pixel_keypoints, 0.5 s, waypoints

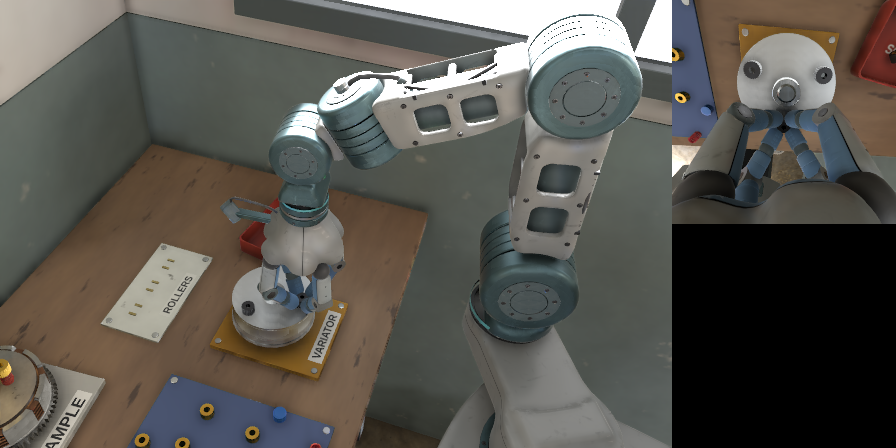R -48 99 871, -5 72 69, 85 -33 40, 12, tips 0 -15 156, 15 0 156, 0 16 156, -16 0 156. Camera 764, 5 -72 -69

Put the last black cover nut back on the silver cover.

R467514501458604507472604494t500509495i485500491m500485491r514500492
